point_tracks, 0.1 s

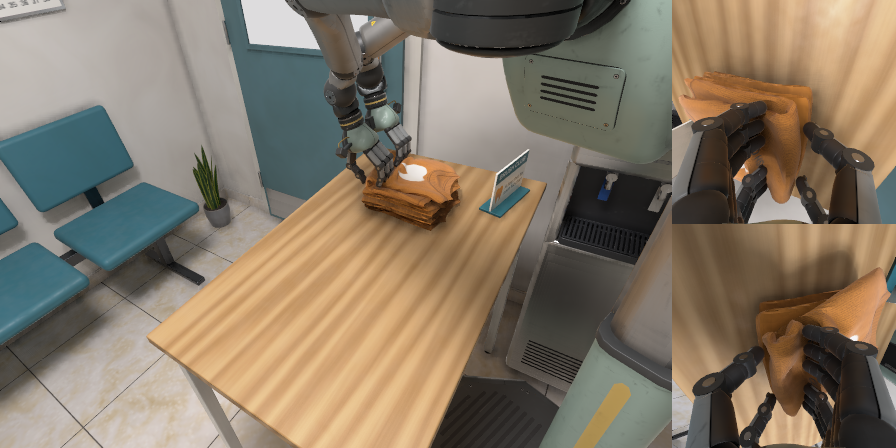R 150 -181 1073, 29 87 39, 76 4 -65, 45, tips 0 -32 145, 23 29 146, 0 30 146, -23 29 146. L 97 -122 1011, 37 81 46, -75 -3 66, 44, tips 0 32 145, 23 -28 146, 0 -30 146, -23 -29 146. Base. Camera 618, -8 -79 -61
0: (378.4, 115.0, 1.026)
1: (379.5, 158.4, 1.094)
2: (399.4, 156.7, 1.052)
3: (0.000, -0.032, 0.145)
4: (0.023, 0.029, 0.146)
5: (0.000, 0.030, 0.146)
6: (-0.023, 0.029, 0.146)
10: (356.0, 134.3, 0.956)
11: (362.2, 176.8, 1.032)
12: (382.3, 175.7, 0.990)
13: (0.000, 0.032, 0.145)
14: (0.023, -0.028, 0.146)
15: (0.000, -0.030, 0.146)
16: (-0.023, -0.029, 0.146)
base: (0.000, 0.000, 0.000)

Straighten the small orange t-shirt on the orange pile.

0: (379.5, 114.1, 1.022)
1: (378.9, 157.3, 1.093)
2: (399.0, 156.5, 1.052)
3: (0.000, -0.032, 0.144)
4: (0.023, 0.030, 0.146)
5: (0.000, 0.030, 0.147)
6: (-0.023, 0.030, 0.146)
10: (356.7, 133.2, 0.952)
11: (361.1, 175.4, 1.032)
12: (381.6, 175.2, 0.991)
13: (0.000, 0.033, 0.145)
14: (0.023, -0.031, 0.146)
16: (-0.023, -0.031, 0.146)
